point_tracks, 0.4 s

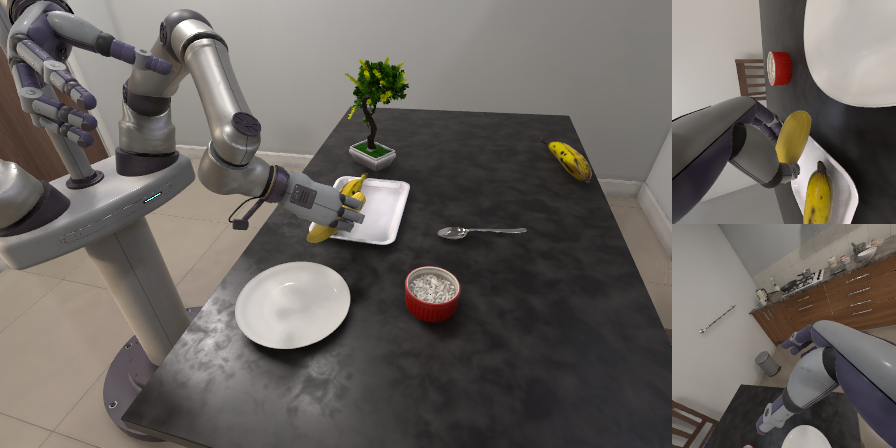R -224 -148 413, 89 44 7, -25 62 -74, 106, tips 16 -12 136, 28 115 137, 6 116 138, -18 116 134. L 10 -14 770, 45 11 88, -82 -33 46, 31, tips 17 -25 137, 24 -72 138, 6 -73 137, -13 -67 134. Camera 523, -6 -80 -59
0: (15.9, 29.9, 0.404)
1: (158.3, 65.0, 0.459)
2: (80.2, 107.9, 0.366)
3: (0.016, -0.012, 0.136)
4: (0.028, 0.115, 0.137)
5: (0.006, 0.116, 0.138)
6: (-0.018, 0.116, 0.134)
10: (309.2, 207.0, 0.664)
11: (329.7, 211.6, 0.782)
12: (351.2, 220.0, 0.758)
13: (0.017, -0.025, 0.137)
14: (0.024, -0.072, 0.138)
15: (0.006, -0.073, 0.137)
16: (-0.013, -0.067, 0.134)

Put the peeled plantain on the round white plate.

0: (15.7, 30.0, 0.404)
1: (158.2, 65.0, 0.459)
2: (80.1, 108.0, 0.366)
10: (270.5, 234.0, 0.617)
11: (310.0, 238.1, 0.725)
12: (323.3, 247.1, 0.704)
13: (0.018, -0.037, 0.134)
14: (0.023, -0.063, 0.136)
15: (0.005, -0.069, 0.137)
